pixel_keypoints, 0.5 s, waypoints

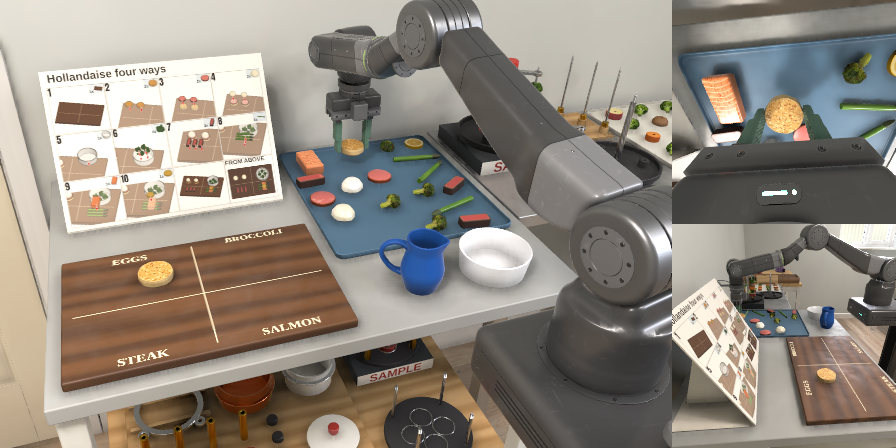R 35 -178 1432, -3 83 55, 94 -17 30, 54. Base. Camera 696, 3 -83 -55

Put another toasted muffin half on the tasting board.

R486342383469428389501421389 B500500500
